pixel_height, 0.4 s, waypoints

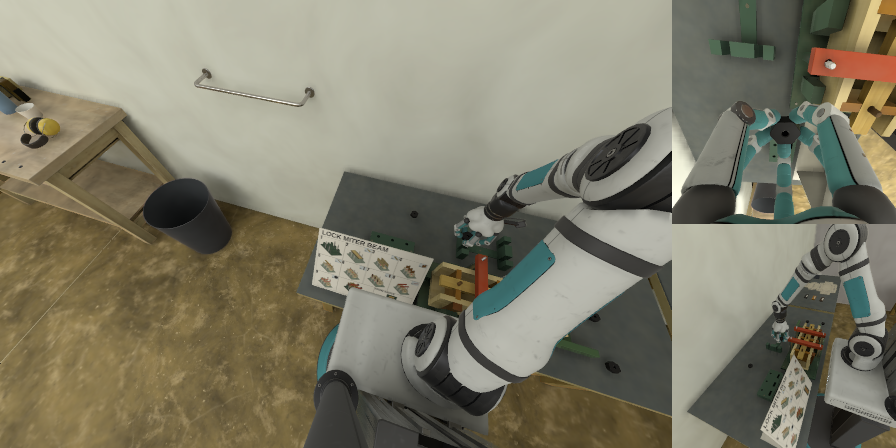R 464 713 367, 0 100 1, -91 0 -41, 30, tips 0 -21 146, 22 -6 146, 14 19 146, -14 19 146, -20 -6 145. Base. Camera 950, 0 86 50, 100 0 0

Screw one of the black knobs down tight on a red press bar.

R489251244499488500485t500528480i462510470m475466467r526469470l536512472
